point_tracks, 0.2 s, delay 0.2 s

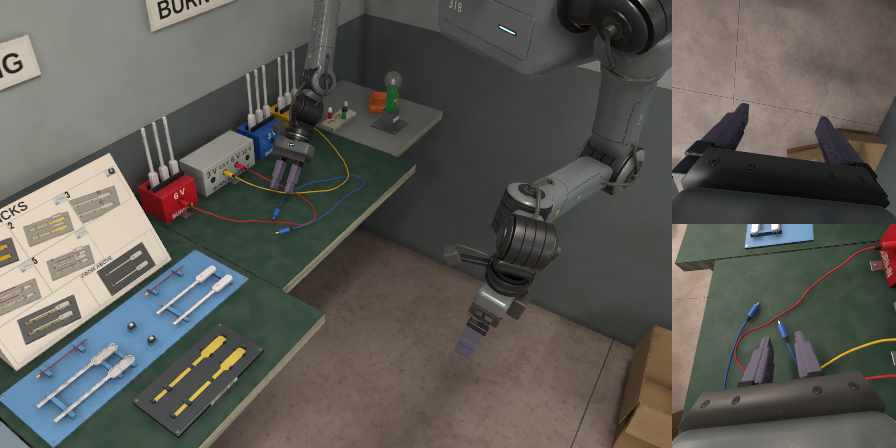R -139 -97 1464, -31 95 0, -90 -29 33, 31. L 237 175 946, -16 72 68, 56 -50 66, 94. Base. Camera 1719, 2 -77 -63
0: (295.4, 141.2, 1.464)
1: (289.7, 188.1, 1.455)
2: (272.5, 182.7, 1.472)
10: (503.0, 281.4, 0.865)
11: (490.0, 307.5, 0.984)
12: (463.2, 350.2, 0.908)
base: (0.000, 0.000, 0.000)

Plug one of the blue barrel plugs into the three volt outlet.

0: (295.1, 143.0, 1.467)
1: (290.3, 189.9, 1.458)
2: (272.8, 184.8, 1.474)
10: (502.9, 281.4, 0.865)
11: (489.9, 307.5, 0.984)
12: (463.1, 350.2, 0.908)
